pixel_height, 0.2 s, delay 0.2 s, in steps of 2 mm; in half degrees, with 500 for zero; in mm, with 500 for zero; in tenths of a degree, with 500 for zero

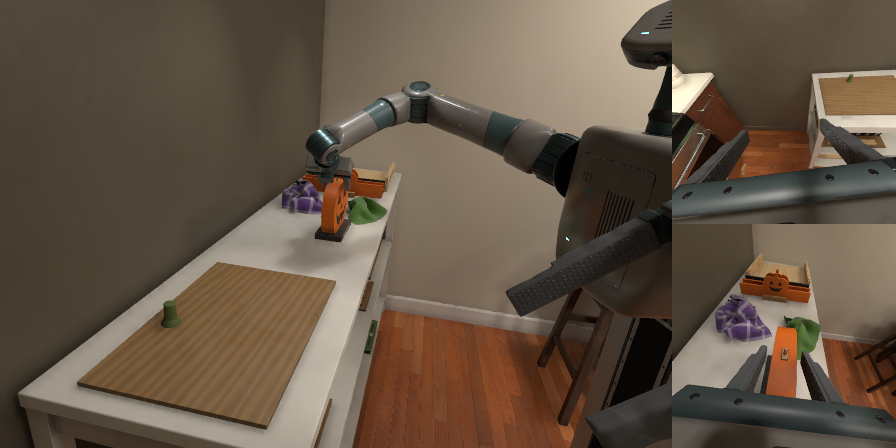R 23 337 1289, 18 59 79, 98 1 -22, 62. L 169 172 245, -79 62 5, 6 -1 100, 128. Base. Camera 1356, 2 34 94, 100 -6 0

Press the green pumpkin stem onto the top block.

R334181517500500500500 L560348592 B500500500
